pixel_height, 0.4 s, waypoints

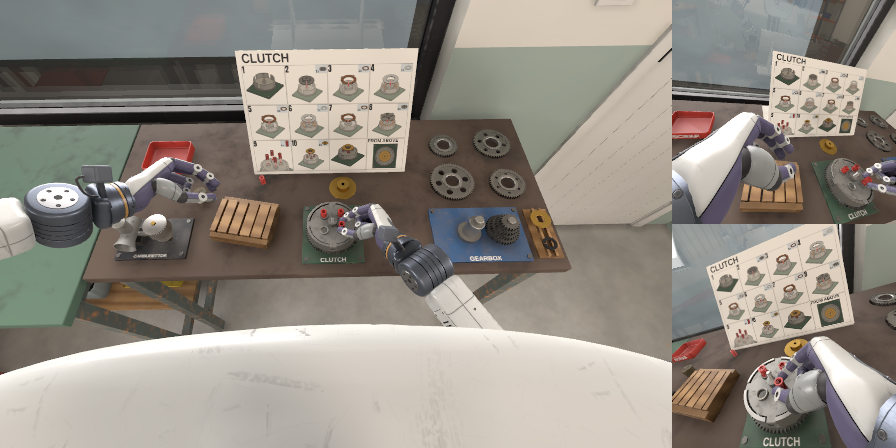R 18 605 323, -79 58 20, 24 0 97, 2, tips 15 35 124, 16 59 126, 7 45 65, -10 42 58, -22 41 52. L -244 491 337, 76 64 8, 11 0 -99, 12, tips 15 -34 124, 23 -61 126, 6 -60 125, -10 -40 66, -22 -39 60. Base. Head -1 62. Camera 692, 0 88 47, 100 0 0

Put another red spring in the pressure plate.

R342225083500500500498t501508498i501493498m500500500r500500500l500500500 L209189201t500500500i500500500m500500500r500500500l500500500
